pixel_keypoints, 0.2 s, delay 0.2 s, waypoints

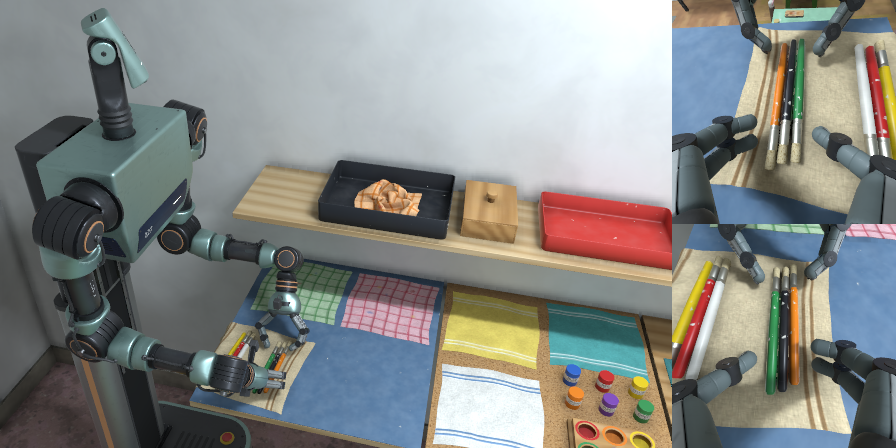R -181 387 1503, 21 28 94, 97 6 -24, 55, tips 0 -37 136, 12 35 135, -12 37 137. L -148 328 1593, -9 99 -10, -97 -6 24, 56, tips 0 38 137, 12 -35 136, -12 -35 136. Base. Camera 1975, 2 -82 -56

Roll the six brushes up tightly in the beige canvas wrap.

R411727502416727501441732502t500500498i500497496m500495493 L448617501433682500456685501t500498497i500503495m500503495 B500500500
